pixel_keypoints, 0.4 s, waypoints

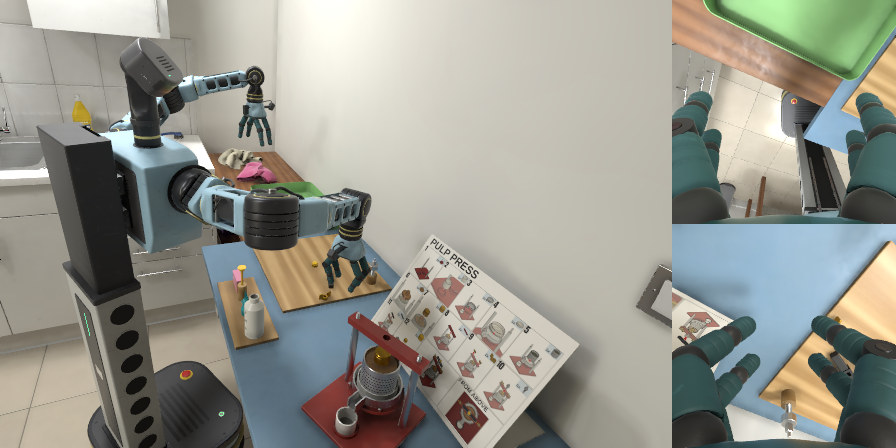R 23 149 1002, -9 90 43, -84 -30 45, 44, tips 19 -30 131, 19 30 131, -19 30 131, -19 -30 131. L -308 -326 1430, -10 89 45, 75 36 -56, 112, tips 19 66 131, 19 -66 131, -19 -66 131, -19 66 131. Base. Camera 1508, 10 -89 -45

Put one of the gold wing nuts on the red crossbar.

R493534587496597574484578594t500499500i500501500m500501500r500499500 L419322500430377500408365500 B500500500
